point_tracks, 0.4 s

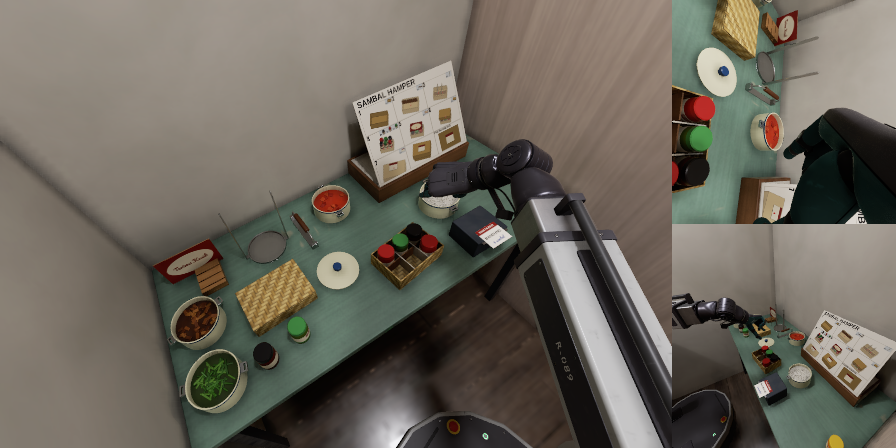R 256 -73 752, 16 11 98, -99 -1 16, 40, tips 15 7 122, 15 88 122, 6 36 86, -8 31 78, -18 32 70. Base. Camera 847, -11 -62 -77
0: (448.1, 182.1, 0.634)
1: (450.7, 193.6, 0.747)
2: (425.7, 193.8, 0.756)
3: (0.015, 0.007, 0.122)
4: (0.015, 0.088, 0.122)
5: (0.006, 0.036, 0.086)
6: (-0.008, 0.031, 0.078)
7: (-0.018, 0.032, 0.070)
base: (0.000, 0.000, 0.000)

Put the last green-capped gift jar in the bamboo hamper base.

0: (423.3, 203.9, 0.627)
1: (424.9, 210.5, 0.744)
2: (400.6, 213.1, 0.748)
4: (0.015, 0.088, 0.123)
6: (-0.008, 0.031, 0.077)
7: (-0.018, 0.033, 0.071)
